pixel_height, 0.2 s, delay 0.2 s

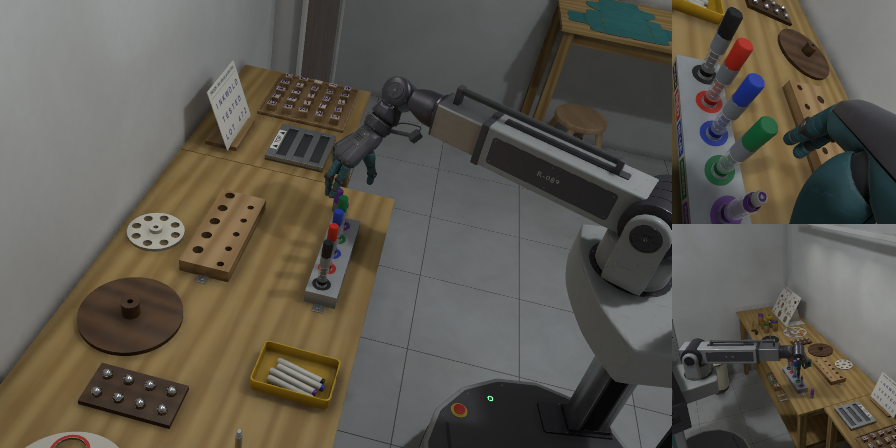R 147 876 1229, 1 100 0, -82 1 -57, 93, tips 15 -9 122, 23 103 119, 6 101 124, -9 32 78, -18 32 71. Camera 1021, 8 62 78, 99 -13 0

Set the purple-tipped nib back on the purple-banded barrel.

R348184139500500500494t500506500i500494502m500496500r500500499l501500500
